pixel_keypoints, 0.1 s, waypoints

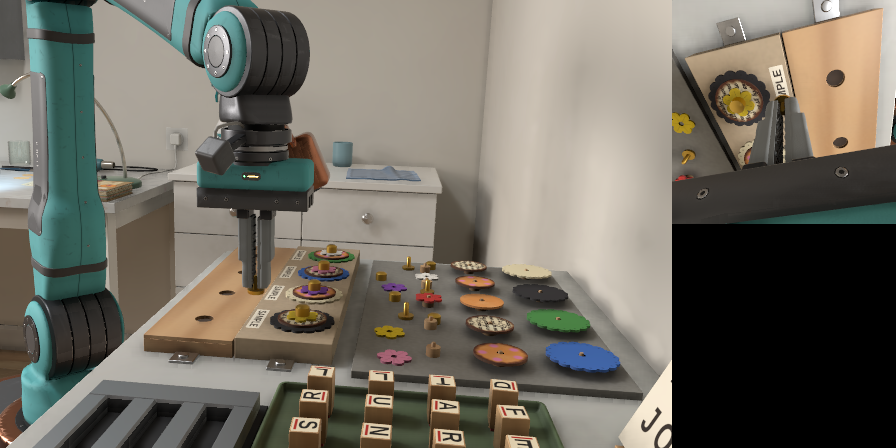R -83 53 680, -2 98 21, -99 -4 9, 5. Camera 264, 3 -98 -21

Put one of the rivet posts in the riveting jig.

R376415509387585510368583509
